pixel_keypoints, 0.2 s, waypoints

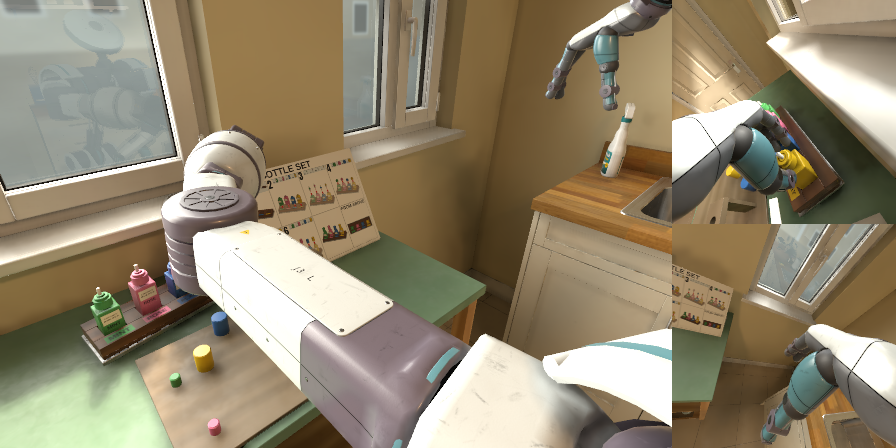R 501 -263 781, 2 89 46, -24 -44 86, 119, tips 21 -14 152, 30 130 154, 6 130 155. L -325 46 932, -2 90 43, 76 -27 59, 43, tips 21 -26 153, 34 -90 155, 9 -90 154. Base. Camera 1455, -2 -89 -46

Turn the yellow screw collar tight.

R760209498770315498717300499 L360459499377522497357531502t500496500i500505500m500505500 B500500500
